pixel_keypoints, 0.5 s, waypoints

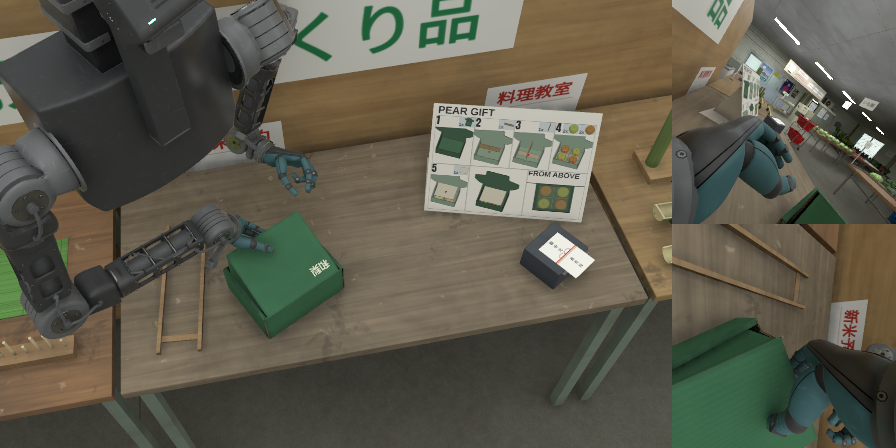R -180 50 1693, 75 31 58, -52 -26 82, 56, tips 15 11 124, 20 84 125, 4 80 125, -12 77 122. L -89 -88 1752, 30 90 -30, -95 31 0, 18, tips 15 -30 125, 24 -64 126, 7 -63 125, -10 -40 66. Base. Camera 2349, -4 -57 -82

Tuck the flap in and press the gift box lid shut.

R384508504432536506419525502t502503500i501498501m500500500r500500500 L451385500458449500470444500t500500500i500501500m500500501r500500500 B500500500
